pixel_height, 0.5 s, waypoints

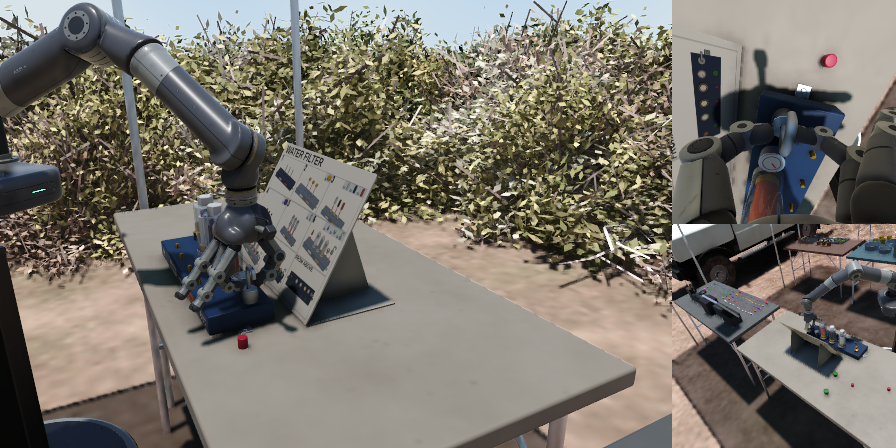R -183 445 971, 0 100 0, -79 0 -61, 21, tips 0 -24 157, 30 122 159, 0 20 159, -30 125 157. Base. Camera 518, -1 31 95, 100 2 0

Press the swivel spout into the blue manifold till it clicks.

R248294055500501500479t500508497i500488509m500487495r500486512 B500500500
